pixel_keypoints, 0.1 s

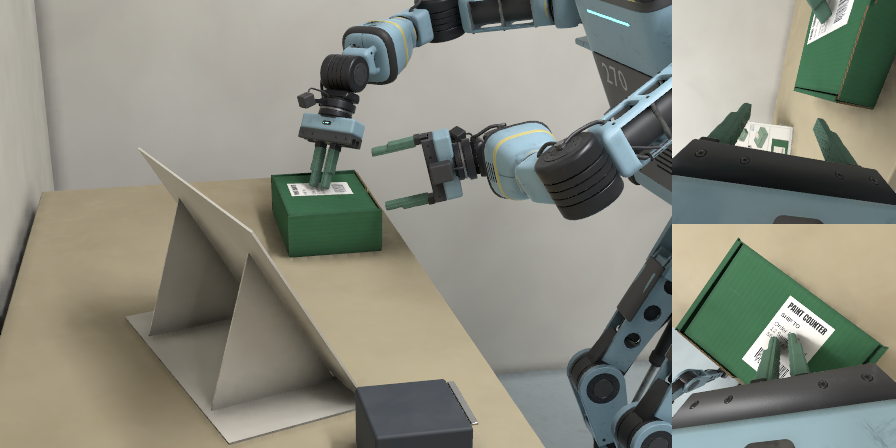R -29 -79 1982, -22 97 -6, -86 -17 48, 13. L 84 -78 1806, -97 22 14, 25 90 35, 88. Base. Camera 671, -1 -94 -33

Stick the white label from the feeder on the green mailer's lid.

R500338500493432500481429499 L616407500556473500541386500 B500500500
